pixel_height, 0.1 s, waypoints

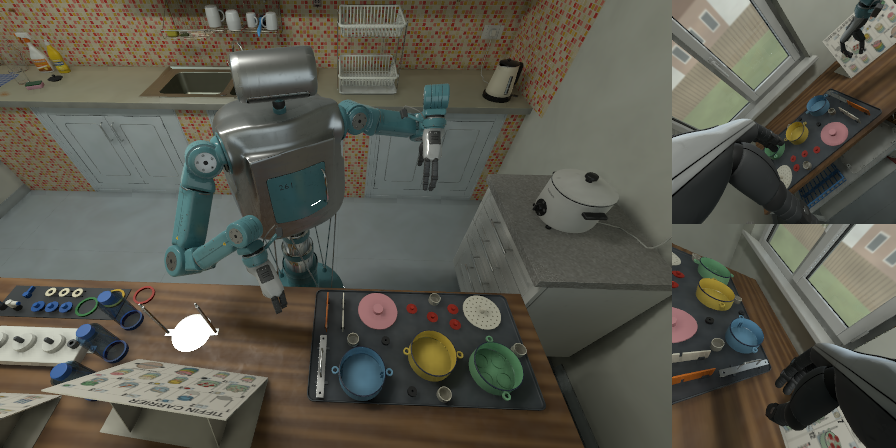R -166 762 406, 0 100 0, 48 0 -88, 24, tips 15 27 124, 21 66 125, 4 67 125. L 269 589 739, 0 100 0, 0 0 100, 96, tips 15 12 123, 21 -106 124, 4 -106 125. Base. Camera 991, 0 74 67, 100 0 0

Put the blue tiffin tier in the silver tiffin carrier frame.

R277299228500500500500t500500500i500501500m500499500 L423173401500500500500 B558587651
